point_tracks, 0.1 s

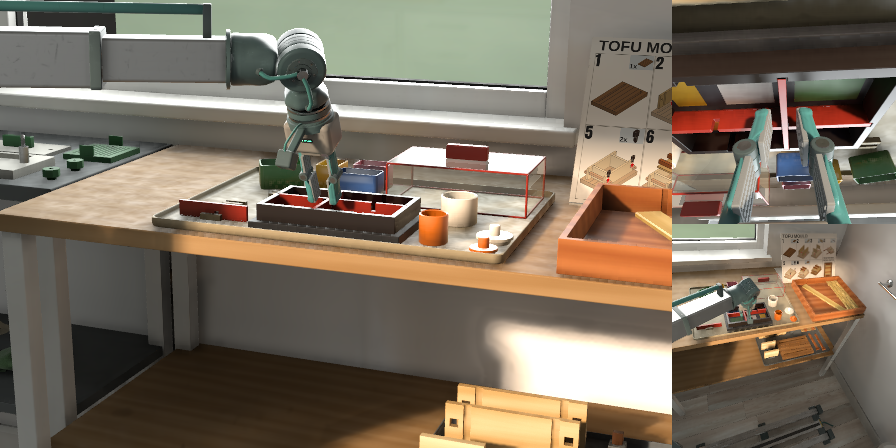R -18 -50 1708, 14 79 59, -93 -10 35, 22. Base. Camera 467, 0 -96 -27
0: (311.1, 124.0, 1.636)
1: (335.7, 191.7, 1.700)
2: (310.2, 189.2, 1.715)
base: (0.000, 0.000, 0.000)

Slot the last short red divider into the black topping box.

0: (299.4, 103.0, 1.637)
1: (327.7, 173.8, 1.693)
2: (299.0, 169.9, 1.716)
